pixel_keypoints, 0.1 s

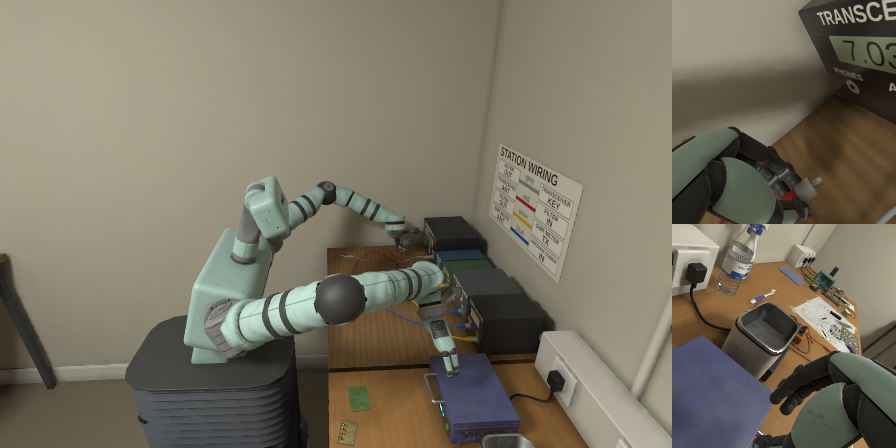R 260 327 856, 22 88 41, 2 42 -91, 28, tips 13 18 104, 20 59 106, 6 59 105. L 274 106 1577, 21 88 42, 2 42 -91, 10, tips 13 -28 105, 20 -50 106, 5 -50 105. Base. Camera 822, -4 -91 -42

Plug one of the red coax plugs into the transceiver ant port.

R609651502610699502616723502t500500500i499500500m499500500 L560500501564538505563535497t503488496i498509497m500503499 B529500500
